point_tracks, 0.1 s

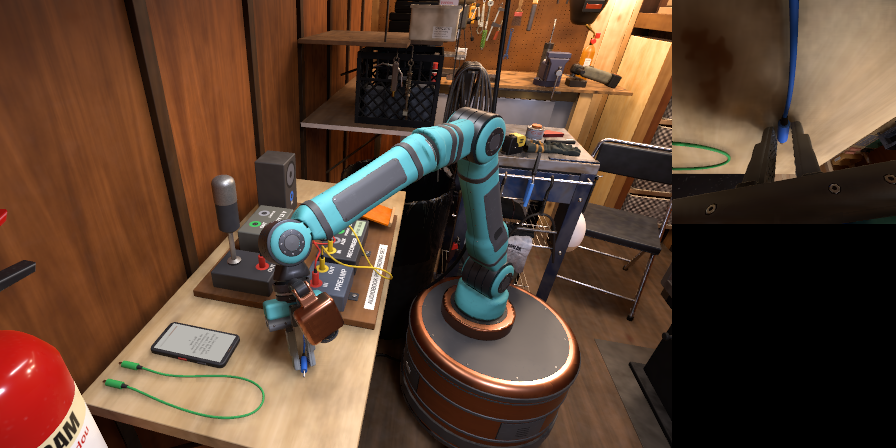R -60 255 711, 15 99 4, 94 -16 31, 18. Camera 596, 2 -86 -51
0: (292.5, 296.3, 0.706)
1: (292.8, 362.0, 0.705)
2: (312.4, 356.6, 0.717)

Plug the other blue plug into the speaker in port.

0: (292.4, 296.4, 0.707)
1: (297.3, 360.8, 0.708)
2: (307.6, 357.9, 0.714)
